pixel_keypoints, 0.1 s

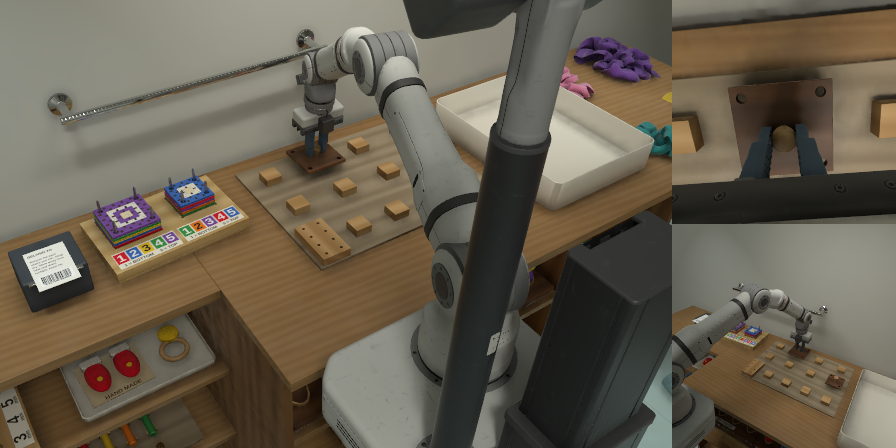R -48 -178 1676, -7 71 70, 83 -34 43, 22. Base. Camera 994, 2 -77 -64

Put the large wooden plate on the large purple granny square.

R482320497473386498484379496 B500500500
